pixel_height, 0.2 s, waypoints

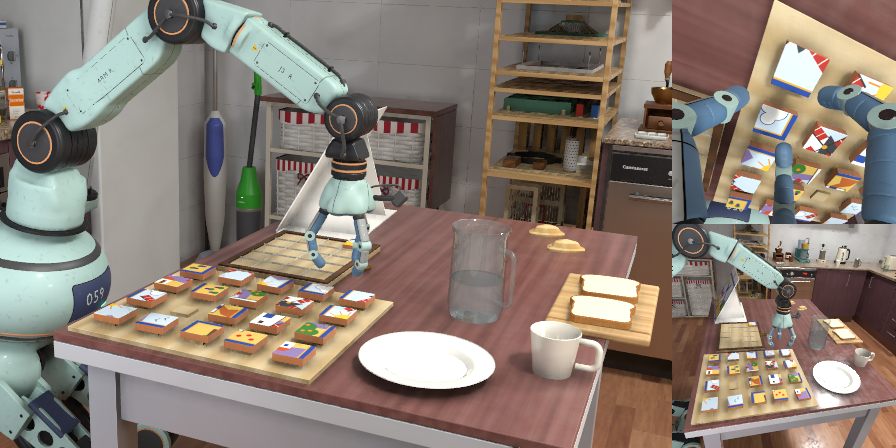R 31 443 1403, 0 100 1, -51 1 -86, 66, tips 0 -42 147, 35 20 147, -35 20 146. Base. Camera 527, 1 26 97, 100 -4 0

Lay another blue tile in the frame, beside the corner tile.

R340275075499492500501t500500500i500500500m500500500
